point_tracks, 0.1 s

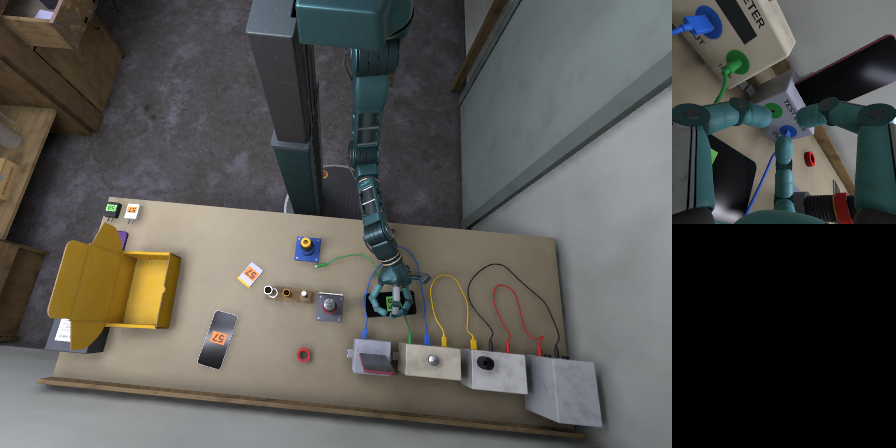R 158 265 946, -9 99 -9, -87 -12 -48, 28, tips 0 -22 137, 19 11 136, -19 11 137. Base. Camera 1072, 1 -30 -95
0: (393.5, 273.8, 0.958)
1: (397.0, 316.2, 0.958)
2: (383.8, 316.4, 0.935)
3: (0.000, -0.022, 0.137)
4: (0.019, 0.011, 0.136)
5: (-0.019, 0.011, 0.137)
base: (0.000, 0.000, 0.000)

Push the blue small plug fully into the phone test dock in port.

0: (377.3, 275.0, 0.963)
1: (380.7, 317.0, 0.965)
2: (367.0, 317.3, 0.941)
4: (0.020, 0.011, 0.136)
5: (-0.020, 0.012, 0.137)
